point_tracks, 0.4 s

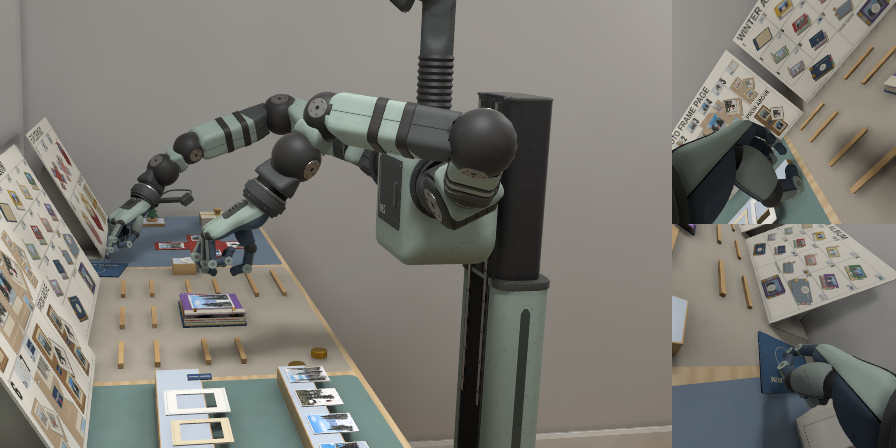R -439 61 1904, -11 99 10, -60 1 -80, 0, tips 27 66 79, 24 92 102, 4 34 54, -8 31 49. L -161 76 1312, -4 98 20, 97 0 22, 9, tips 15 -24 91, 15 -55 92, 5 -37 62, -8 -34 55. Base. Camera 469, 3 -98 -19
0: (128.8, 194.8, 1.892)
1: (127.5, 252.0, 1.912)
2: (120.0, 252.4, 1.896)
3: (0.027, 0.066, 0.079)
4: (0.024, 0.092, 0.102)
5: (0.004, 0.034, 0.054)
6: (-0.008, 0.031, 0.049)
10: (224.5, 193.7, 1.288)
11: (232.9, 276.1, 1.315)
12: (212.7, 276.4, 1.309)
13: (0.015, -0.024, 0.091)
14: (0.015, -0.055, 0.092)
15: (0.005, -0.037, 0.062)
16: (-0.008, -0.034, 0.055)
base: (0.000, 0.000, 0.000)

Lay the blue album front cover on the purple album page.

0: (130.2, 206.3, 1.896)
1: (128.6, 263.2, 1.916)
2: (121.1, 263.6, 1.900)
3: (0.028, 0.065, 0.080)
4: (0.024, 0.093, 0.102)
10: (224.4, 193.7, 1.288)
11: (232.8, 276.2, 1.315)
12: (212.7, 276.5, 1.309)
13: (0.015, -0.024, 0.090)
